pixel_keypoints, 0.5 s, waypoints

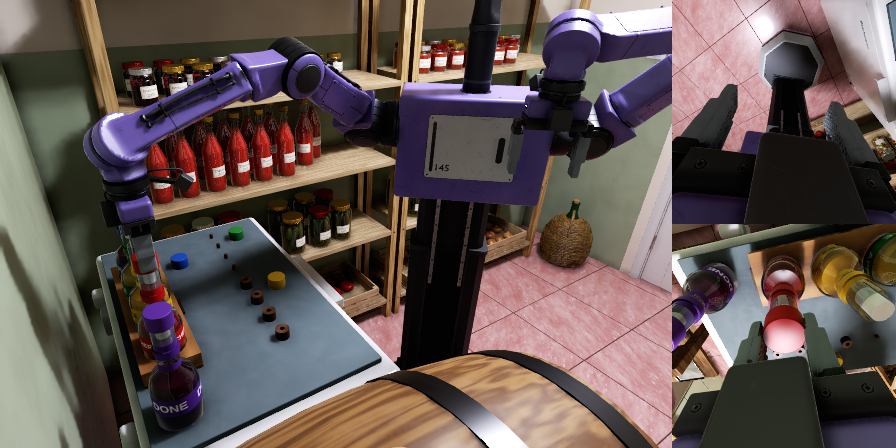R -336 59 780, 0 88 47, -52 -40 75, 41. L 369 -101 793, 0 88 47, -98 -8 16, 94. Base. Camera 1522, 0 -88 -47

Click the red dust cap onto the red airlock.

R296462505312562515308546494 L719313500 B500500500
